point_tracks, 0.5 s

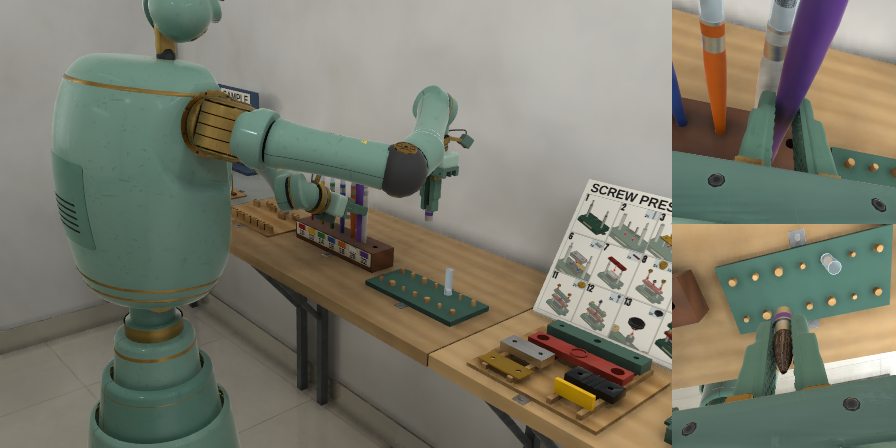R 201 -42 1482, -1 94 33, 62 27 -73, 13. L 55 -35 1627, 72 16 68, 63 26 -73, 15. Base. Camera 647, 1 -94 -33
0: (431.7, 149.1, 1.442)
1: (422.9, 201.7, 1.494)
2: (434.1, 205.5, 1.469)
10: (321.0, 198.9, 1.546)
11: (363.0, 210.1, 1.614)
12: (353.3, 206.5, 1.640)
base: (0.000, 0.000, 0.000)

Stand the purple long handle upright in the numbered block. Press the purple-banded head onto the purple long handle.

0: (431.6, 148.9, 1.442)
1: (425.0, 202.3, 1.489)
2: (431.7, 204.6, 1.475)
10: (337.9, 201.7, 1.546)
11: (377.3, 212.3, 1.619)
12: (371.7, 210.1, 1.634)
